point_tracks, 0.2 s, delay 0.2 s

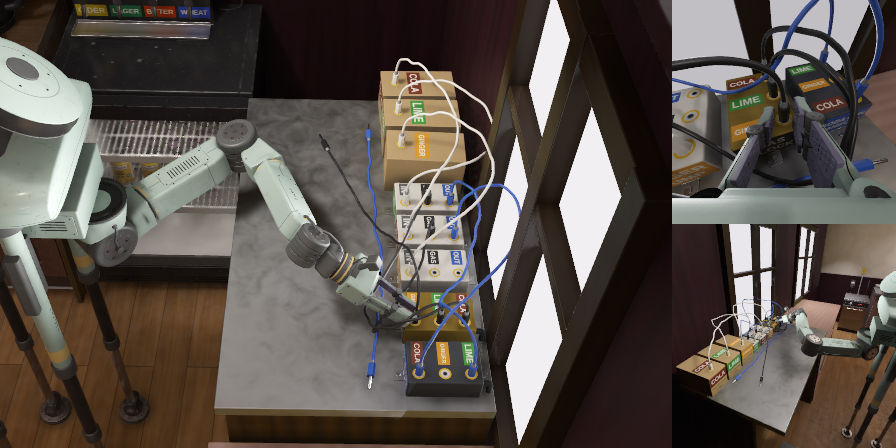R 145 178 1666, 82 55 17, -34 70 -63, 24. Base. Camera 1433, 3 -67 -74
0: (357.8, 278.2, 1.646)
1: (408.5, 301.4, 1.680)
2: (402.5, 317.7, 1.652)
base: (0.000, 0.000, 0.000)

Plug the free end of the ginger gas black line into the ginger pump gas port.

0: (332.8, 260.3, 1.635)
1: (384.3, 284.0, 1.668)
2: (377.8, 300.2, 1.641)
